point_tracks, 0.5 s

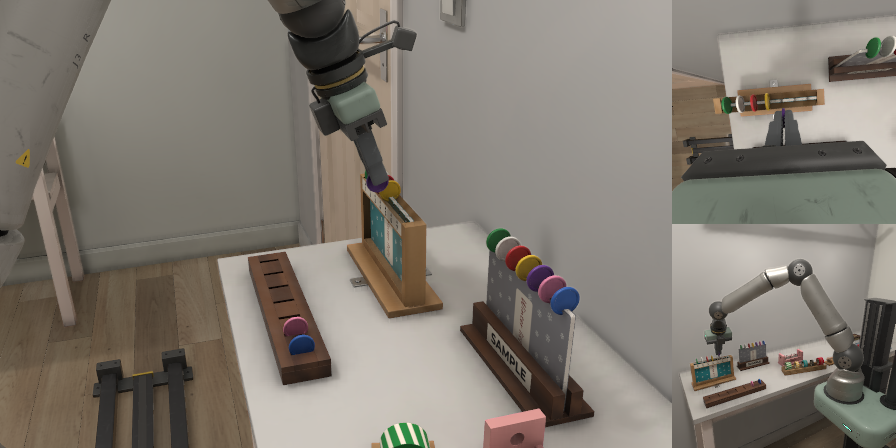R 51 -65 874, 36 82 45, 24 39 -89, 3. Base. Camera 473, -4 -91 -41
0: (342.0, 84.9, 0.820)
1: (372.8, 168.5, 0.884)
2: (378.2, 174.3, 0.864)
base: (0.000, 0.000, 0.000)

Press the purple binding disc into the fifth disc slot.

0: (361.0, 88.5, 0.830)
1: (390.8, 170.8, 0.894)
2: (395.8, 176.0, 0.876)
